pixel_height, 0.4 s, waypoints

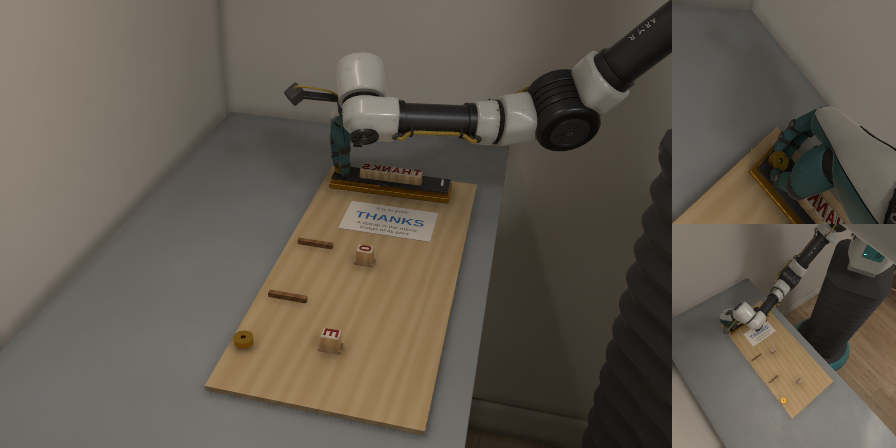R 19 611 1172, 0 100 -1, -8 1 100, 18, tips 13 30 124, 24 63 125, 6 63 124, -10 41 57, -22 41 51. Base. Camera 654, 1 53 85, 100 -1 0

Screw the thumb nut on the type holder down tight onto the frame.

R341163044500578499485t506511497i499497499m499498499r500501499l500501500 B500500500
